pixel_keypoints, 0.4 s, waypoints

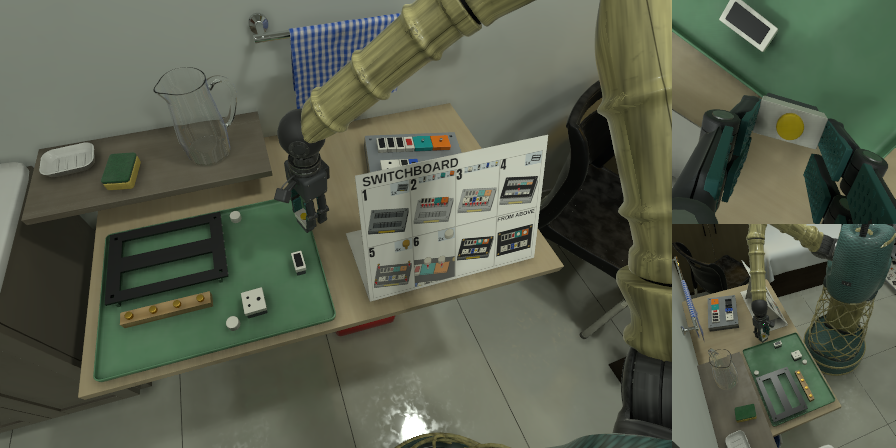R -61 -29 858, 0 58 82, -59 -66 46, 46. Base. Camera 800, 0 -57 -82

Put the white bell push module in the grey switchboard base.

R527376553529444549520421545 B500500500
